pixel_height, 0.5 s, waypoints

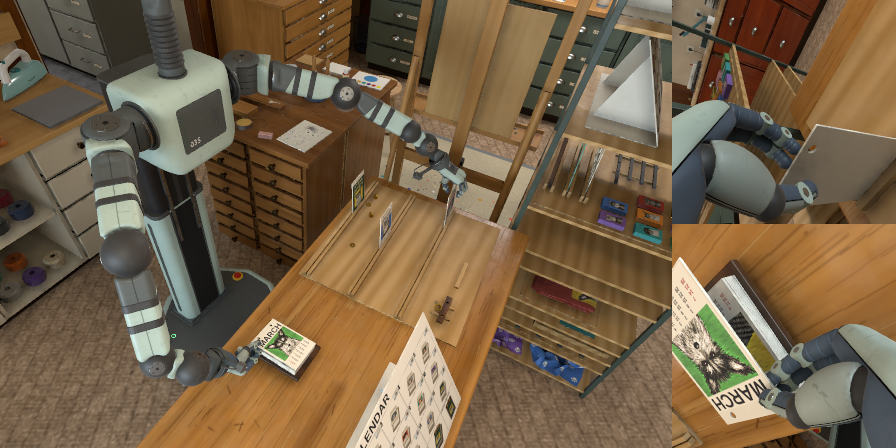R -153 968 541, 52 15 84, 5 98 -20, 0, tips 13 36 104, 19 46 105, 6 44 105, -8 31 50. L 427 914 1084, 21 96 18, -87 10 48, 22, tips 13 -22 104, 20 -58 105, 5 -55 105, -8 -34 55. Base. Camera 1048, 3 71 71, 100 -4 0

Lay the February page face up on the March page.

R256338076500500500501t501517492i499492497m499491495r500500500 L452192130500500500488t500495501i500506501m500510500r500500499 B500500500
